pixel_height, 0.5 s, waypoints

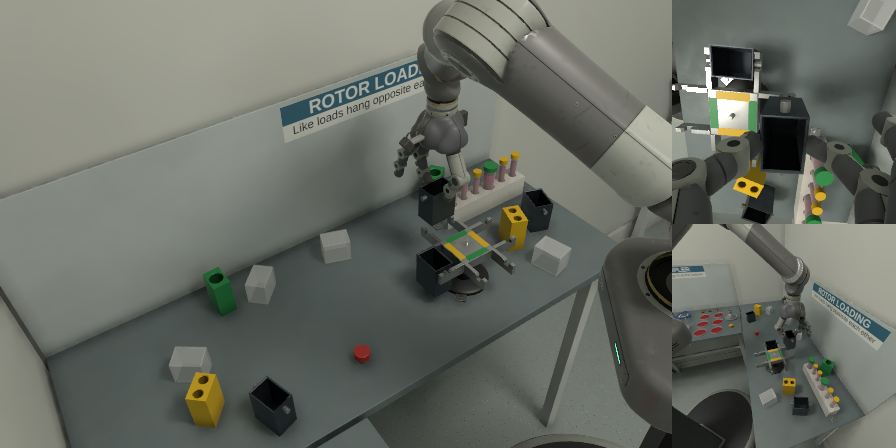R 167 762 1000, 0 100 -2, -55 2 83, 40, tips 0 -33 175, 30 94 176, 0 30 178, -30 94 176. Base. Camera 980, -4 65 76, 100 6 0

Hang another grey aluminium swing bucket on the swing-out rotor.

R442189194500504499485t500515496i500500500m500479493r500500500 B500500500
